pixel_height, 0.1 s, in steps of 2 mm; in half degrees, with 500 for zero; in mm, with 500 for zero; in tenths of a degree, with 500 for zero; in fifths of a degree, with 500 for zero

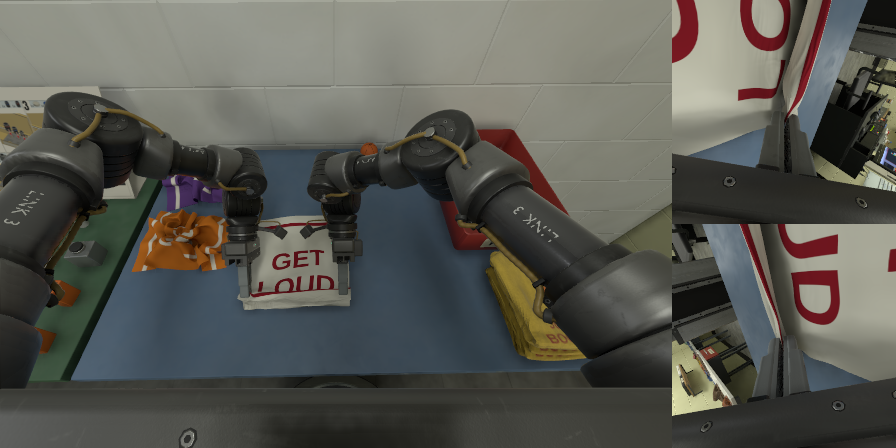R 16 602 248, 2 64 -77, -2 77 64, 3. L -207 601 241, 2 65 -76, 2 -76 -64, 3. Base. Head 0 54. Camera 1429, 0 81 58, 100 0 0

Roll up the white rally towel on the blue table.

R342287413501500499499 L245290413500500500502 B500500500
